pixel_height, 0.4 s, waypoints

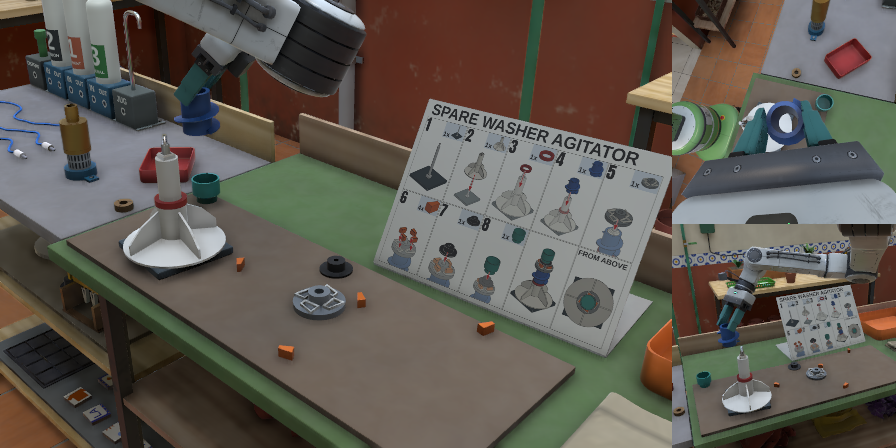R -226 370 1194, -60 77 21, 33 0 94, 47. Base. Camera 635, 0 46 89, 100 -1 0

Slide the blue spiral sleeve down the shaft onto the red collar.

R162076303500504501490 B500500500
